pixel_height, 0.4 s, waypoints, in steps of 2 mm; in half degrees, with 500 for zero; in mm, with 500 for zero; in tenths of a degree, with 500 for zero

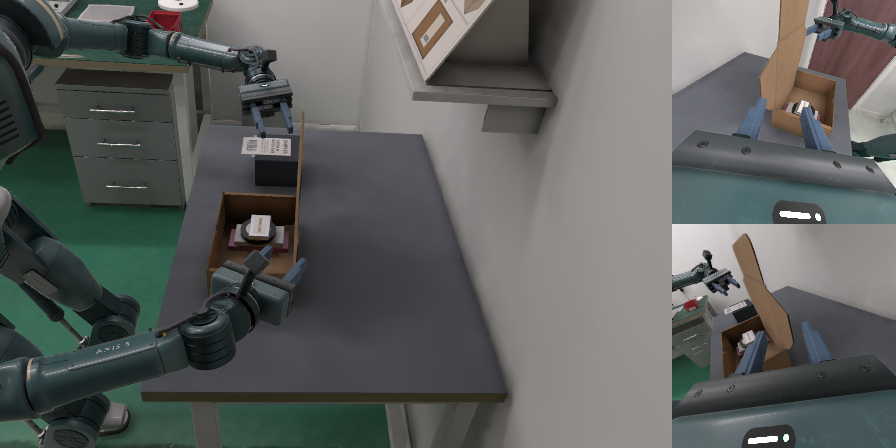R -34 603 648, 39 16 91, 92 1 -39, 49. L -79 603 1055, 32 30 -90, -95 10 -30, 48. Base. Camera 1605, 5 63 78, 100 -8 0

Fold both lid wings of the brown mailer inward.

R282260501500500500500 L291132500482484505500
